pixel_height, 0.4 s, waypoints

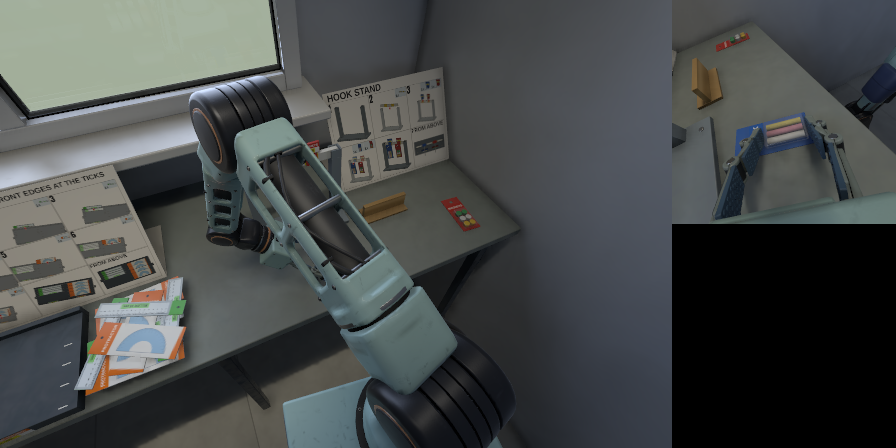R -25 705 452, 75 65 11, 14 0 -99, 68. Base. Camera 732, 0 77 64, 100 0 0

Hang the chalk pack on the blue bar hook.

R324259032500500500497 B500500500
